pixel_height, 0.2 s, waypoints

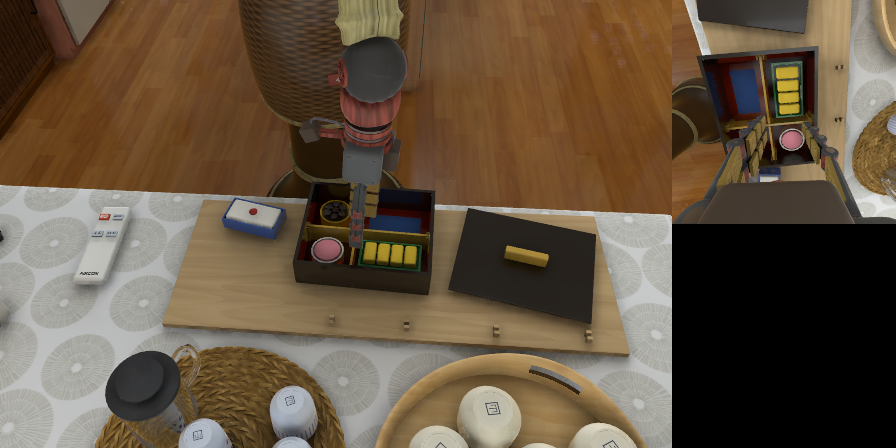R 9 683 588, -7 100 -3, -18 -4 -98, 58. Camera 792, -3 76 65, 100 4 0

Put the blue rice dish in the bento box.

R324207113501505498513
